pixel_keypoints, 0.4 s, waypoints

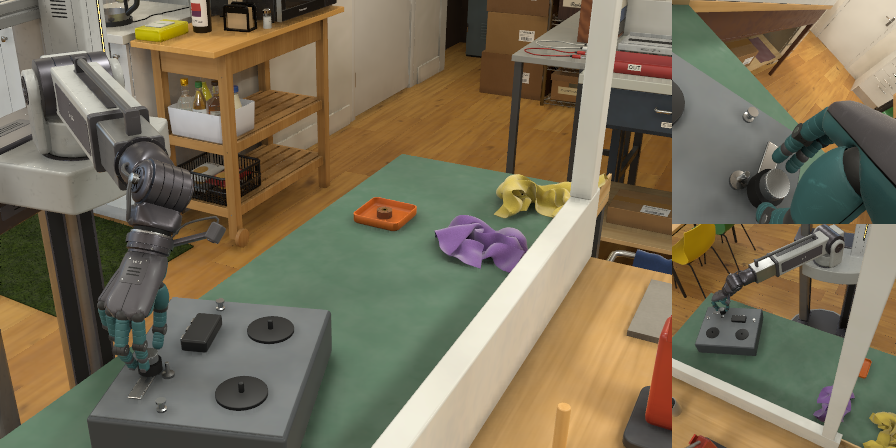R -262 177 1162, 1 90 43, -31 41 -86, 38, tips 15 21 122, 24 74 123, 6 74 123, -9 31 78, -18 32 70. Base. Camera 777, -1 -90 -43

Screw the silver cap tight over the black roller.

R307574507322678498305703505t500505500i500492500m500494500r500500499l500500500 B500500500
